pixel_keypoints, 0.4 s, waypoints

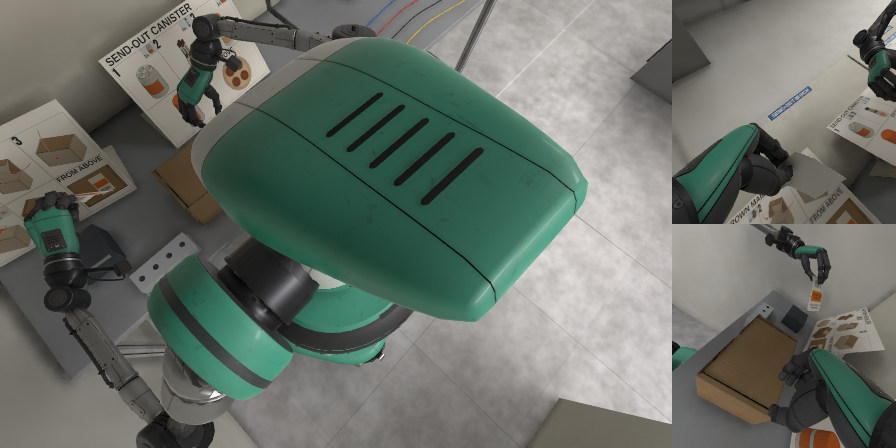R -337 -284 919, 5 39 92, -71 66 -25, 36, tips 15 21 125, 21 73 126, 4 72 125, -13 73 122, -28 75 109. L -575 -47 749, -36 -54 76, 7 80 60, 0, tips 15 -42 123, 20 -52 125, 4 -54 125, -12 -50 120, -28 -50 110. Base. Camera 1846, 2 -33 -94

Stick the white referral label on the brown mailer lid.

R355288500381332499367347501t500500500i500499500m500500500r500500500l500499500 L329444604313419570308405563t502488496i500510496m500503498r500500500l500500500 B500500500
